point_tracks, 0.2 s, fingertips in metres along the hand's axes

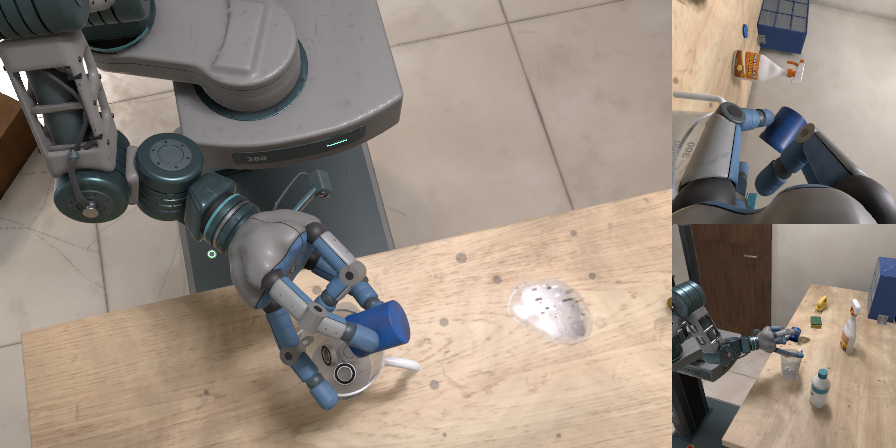R 33 100 745, 80 57 -20, -36 18 -92, 38, tips 0 -31 157, -24 0 99, 0 26 159, -93 0 158. Camera 940, -1 -33 -94
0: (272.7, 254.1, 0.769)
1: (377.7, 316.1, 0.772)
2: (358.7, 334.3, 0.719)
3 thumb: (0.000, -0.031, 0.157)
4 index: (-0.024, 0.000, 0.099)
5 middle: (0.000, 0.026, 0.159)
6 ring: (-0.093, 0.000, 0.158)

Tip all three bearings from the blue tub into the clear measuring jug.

0: (270.5, 255.5, 0.769)
1: (374.3, 318.3, 0.764)
2: (357.7, 335.2, 0.726)
3 thumb: (0.000, -0.021, 0.154)
5 middle: (0.000, 0.012, 0.153)
